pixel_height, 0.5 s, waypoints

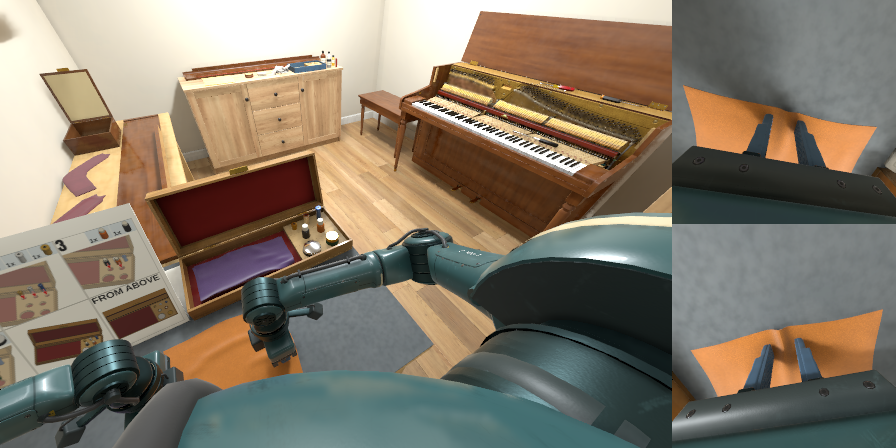R -120 581 207, 0 100 0, 48 0 -88, 31. L -307 581 104, 0 100 0, -47 0 88, 31. Base. Camera 594, 0 69 72, 100 0 0

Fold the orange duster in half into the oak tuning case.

R281348010500500500489 L175404011500500500486 B500500500
